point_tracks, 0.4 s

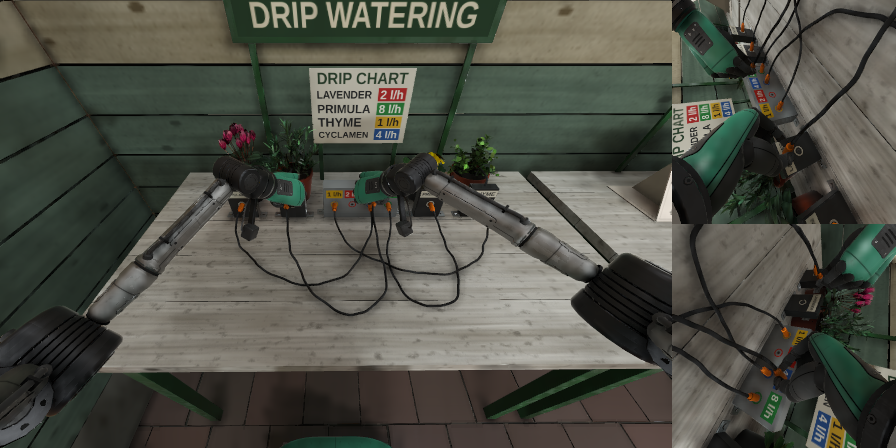R 101 -60 679, 28 11 95, -96 -2 29, 2, tips 15 35 124, 16 59 125, 6 45 63, -10 43 56, -22 42 51. L -131 -53 661, -28 12 95, -96 3 -29, 1, tips 15 -36 124, 16 -59 125, 7 -45 63, -10 -43 56, -22 -42 51. Base. Head 0 40. Camera 539, 0 -72 -69
0: (365.2, 190.5, 0.565)
1: (376.7, 200.7, 0.676)
2: (368.6, 200.7, 0.682)
3: (0.015, 0.035, 0.124)
4: (0.016, 0.059, 0.125)
5: (0.006, 0.045, 0.063)
6: (-0.010, 0.043, 0.056)
7: (-0.022, 0.042, 0.051)
10: (290.5, 192.4, 0.547)
11: (281.1, 203.0, 0.658)
12: (289.4, 203.0, 0.664)
13: (0.015, -0.036, 0.124)
14: (0.016, -0.059, 0.125)
15: (0.007, -0.045, 0.063)
16: (-0.010, -0.043, 0.056)
17: (-0.022, -0.042, 0.051)
base: (0.000, 0.000, 0.000)
head: (-0.005, 0.706)

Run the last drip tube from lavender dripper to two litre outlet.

0: (346.3, 190.3, 0.575)
1: (354.9, 199.8, 0.692)
2: (347.6, 200.9, 0.694)
3: (0.016, 0.044, 0.121)
4: (0.017, 0.050, 0.122)
7: (-0.021, 0.042, 0.052)
10: (288.9, 190.1, 0.572)
11: (285.8, 200.0, 0.688)
12: (293.3, 201.0, 0.691)
13: (0.016, -0.046, 0.121)
14: (0.018, -0.049, 0.121)
15: (0.007, -0.044, 0.063)
17: (-0.021, -0.042, 0.052)
